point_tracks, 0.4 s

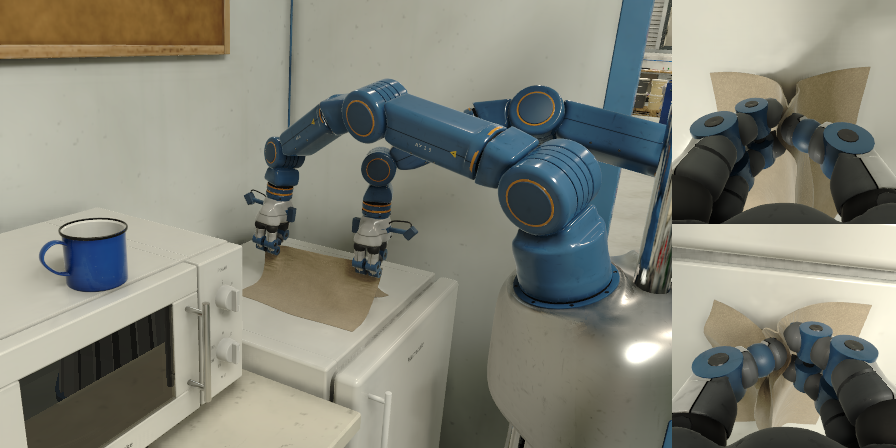R 76 91 1282, -5 95 31, -45 26 -86, 0, tips 0 -10 111, 15 9 114, -15 8 113. L -146 47 1391, -16 93 33, 45 -23 86, 0, tips 0 9 112, 15 -9 114, -16 -8 114. Camera 1426, 5 -95 -31
0: (375.2, 211.8, 1.245)
1: (373.1, 264.6, 1.291)
2: (369.3, 267.6, 1.274)
3: (0.000, -0.010, 0.111)
4: (0.015, 0.009, 0.114)
5: (-0.015, 0.008, 0.113)
10: (278.1, 194.2, 1.352)
11: (273.6, 242.6, 1.400)
12: (268.9, 244.9, 1.383)
13: (0.000, 0.009, 0.112)
14: (0.015, -0.009, 0.114)
15: (-0.016, -0.008, 0.114)

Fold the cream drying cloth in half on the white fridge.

0: (377.4, 198.2, 1.174)
1: (375.3, 254.6, 1.219)
2: (370.8, 257.5, 1.203)
3: (0.000, -0.003, 0.106)
4: (0.015, 0.003, 0.110)
5: (-0.015, 0.003, 0.110)
10: (278.1, 178.2, 1.293)
11: (273.8, 229.3, 1.342)
12: (268.4, 231.4, 1.325)
13: (0.000, 0.001, 0.106)
14: (0.015, -0.003, 0.110)
15: (-0.015, -0.002, 0.110)
